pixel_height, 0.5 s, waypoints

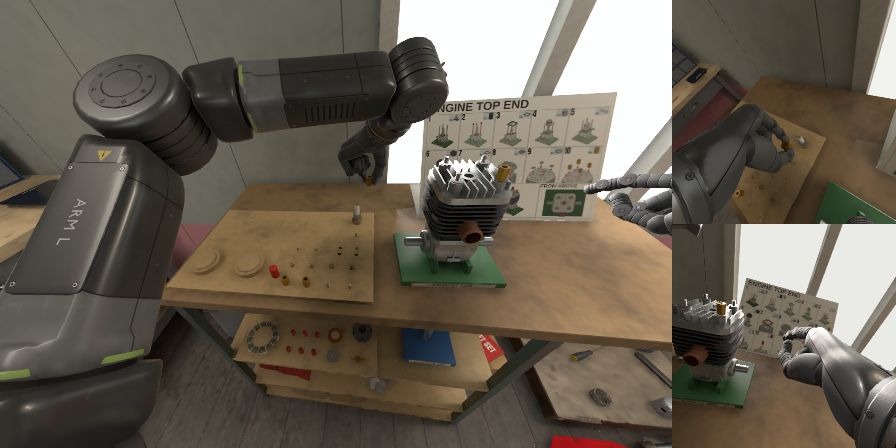R 359 231 231, -32 82 47, 30 -38 87, 0, tips 33 78 94, 29 110 121, 5 40 64, -10 38 59, -22 37 55. L 54 239 439, 14 98 15, 73 0 -69, 2, tips 15 -35 124, 16 -59 125, 6 -45 63, -10 -42 56, -22 -41 51. Base. Head 25 30. Camera 410, -5 64 77, 100 8 0

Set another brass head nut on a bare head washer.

R609229179500500500500t500501500i500500500m500500500r500499500l500500500 L418146249500547500498t501487496i502512496m500500500r499500499l501501501 B500500500
